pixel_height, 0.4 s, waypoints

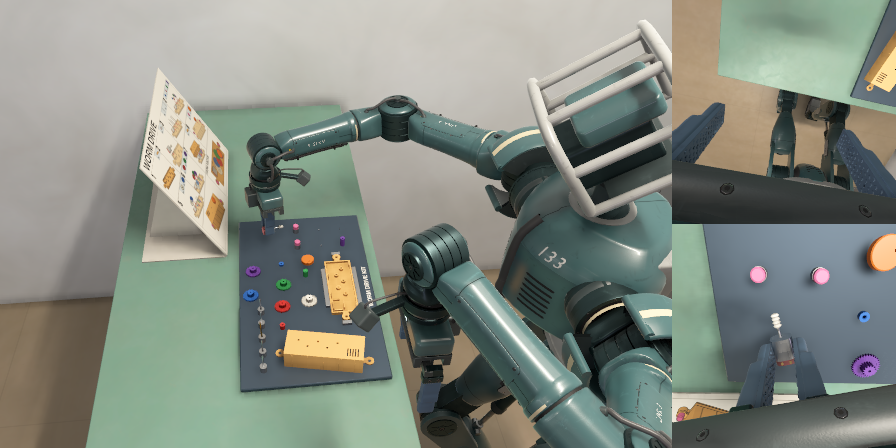R -134 989 1113, -1 100 0, 36 0 -93, 19. L 125 720 530, 0 100 0, -11 0 99, 110. Base. Camera 1047, 1 66 75, 100 -2 0

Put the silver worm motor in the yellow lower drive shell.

R290244065500447499481 L415365327 B500500500
